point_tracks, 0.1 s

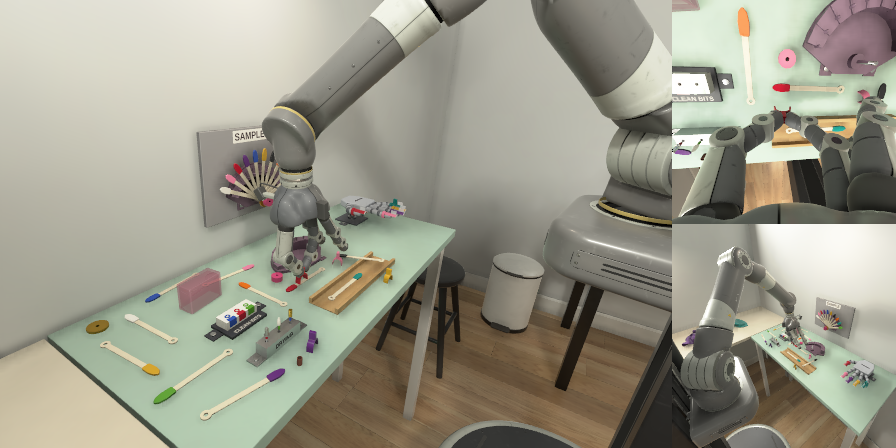R -69 82 739, 1 89 46, 56 -38 74, 0, tips 0 -12 175, 30 107 171, 0 10 177, -30 109 170. Camera 423, 6 -93 -37
0: (297.6, 209.7, 0.685)
1: (297.7, 265.6, 0.732)
2: (303.8, 261.0, 0.747)
3: (0.000, -0.012, 0.175)
4: (0.030, 0.107, 0.171)
5: (0.000, 0.010, 0.177)
6: (-0.030, 0.109, 0.170)

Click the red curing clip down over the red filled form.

0: (304.1, 182.5, 0.689)
1: (303.9, 239.9, 0.736)
2: (309.9, 235.8, 0.751)
3: (0.000, 0.011, 0.163)
4: (0.030, 0.109, 0.170)
5: (0.000, -0.025, 0.156)
6: (-0.030, 0.108, 0.169)
